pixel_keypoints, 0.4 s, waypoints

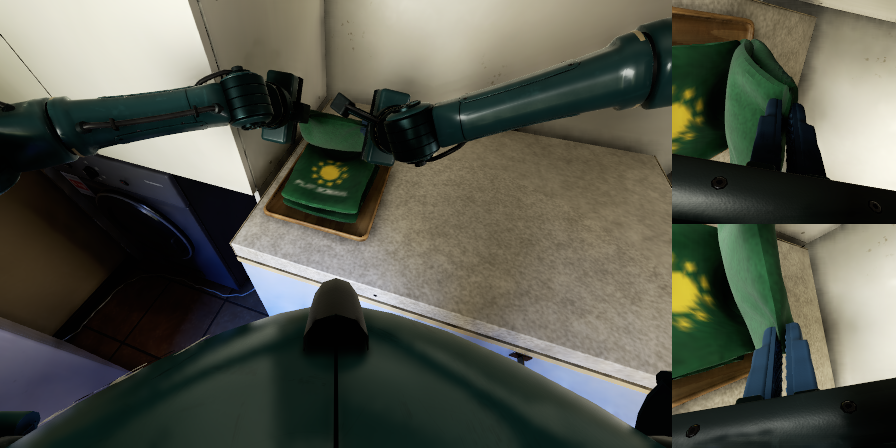R 62 -190 546, -17 -36 92, 18 -93 -33, 6. L -69 -226 578, 26 -28 93, 18 -93 -33, 6. Base. Head 0 52. Camera 1366, 0 -62 -79

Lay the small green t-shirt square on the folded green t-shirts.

R537445530518432523520417527 L429410531458396527457410523
